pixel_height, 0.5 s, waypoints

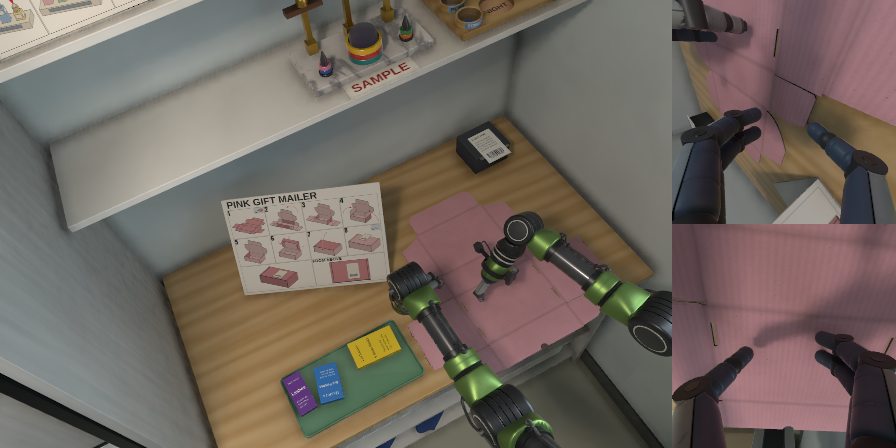R 224 1376 674, 1 100 1, 81 -1 59, 68, tips 0 -43 145, 12 42 147, -12 42 147. L 50 1357 665, 43 76 48, -65 63 -42, 50, tips 0 34 145, 12 -33 147, -12 -33 147. Base. Camera 1411, -12 83 55, 99 14 0

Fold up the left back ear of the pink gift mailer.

R491291010499502502499t500500500i500500500m500500500 L427291054500500500501t500500500i500500500m500500500
